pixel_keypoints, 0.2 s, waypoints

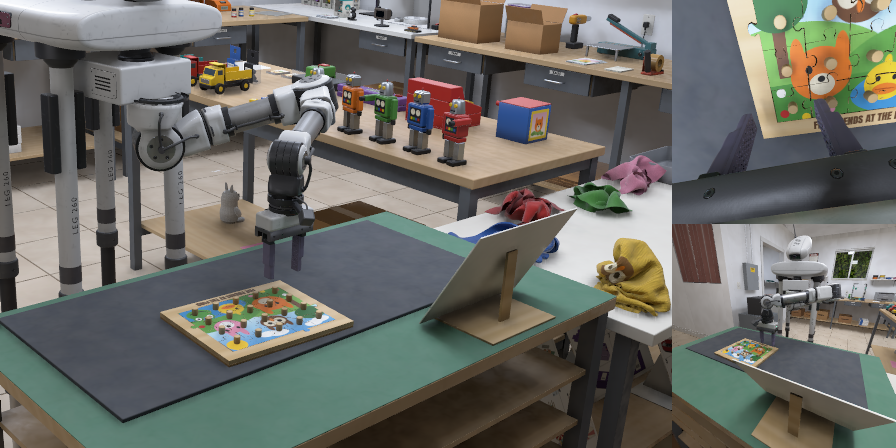R -104 87 1774, -6 94 33, -71 19 -67, 60. Base. Camera 750, 5 -94 -33

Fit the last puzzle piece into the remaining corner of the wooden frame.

R467455492480536493448549491 B500500500
